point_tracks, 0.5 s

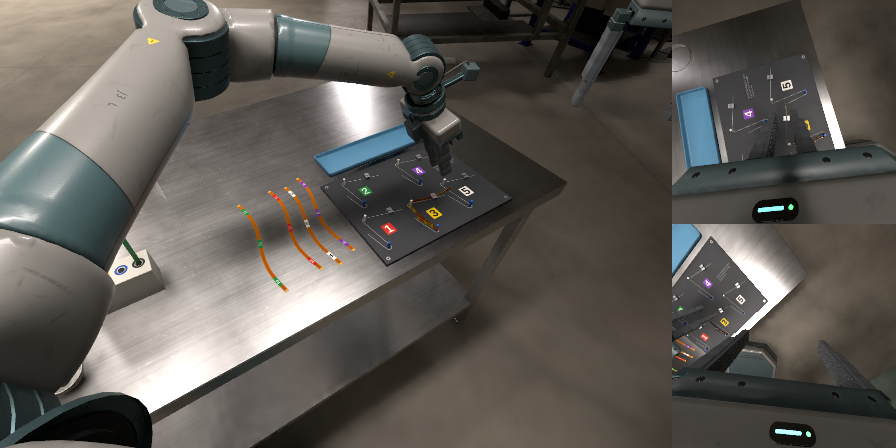R 480 -199 558, 0 67 75, 95 24 -21, 128. L 230 -131 740, 39 47 79, 41 68 -61, 26. Camera 1428, 0 -66 -75
0: (678.9, 22.7, 0.469)
1: (574.8, 95.9, 0.574)
2: (675.7, 110.3, 0.542)
10: (430.6, 125.4, 0.645)
11: (445.8, 169.7, 0.726)
12: (433.4, 157.8, 0.754)

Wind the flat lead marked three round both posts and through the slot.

0: (678.5, 22.9, 0.469)
1: (574.6, 96.0, 0.575)
2: (675.4, 110.3, 0.543)
10: (429.9, 122.7, 0.640)
11: (445.3, 167.7, 0.721)
12: (432.8, 155.8, 0.749)
